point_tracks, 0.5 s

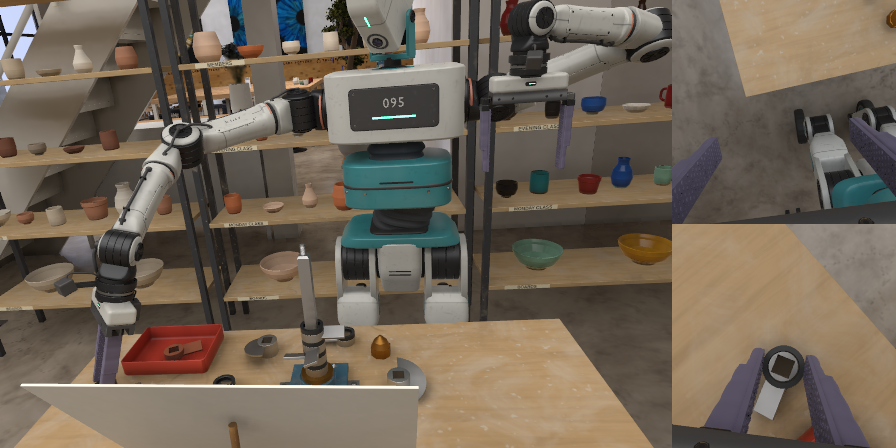R -437 295 843, -19 97 14, -62 -23 75, 40. L 365 -119 880, 8 93 35, -99 3 16, 128. Base. Camera 587, -8 -93 -35
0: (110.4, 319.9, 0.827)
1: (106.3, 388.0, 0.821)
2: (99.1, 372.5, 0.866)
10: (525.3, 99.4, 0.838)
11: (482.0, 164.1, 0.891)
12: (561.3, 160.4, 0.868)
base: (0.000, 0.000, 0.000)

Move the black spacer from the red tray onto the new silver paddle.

0: (112.7, 327.8, 0.834)
1: (107.9, 394.0, 0.832)
2: (102.0, 380.8, 0.869)
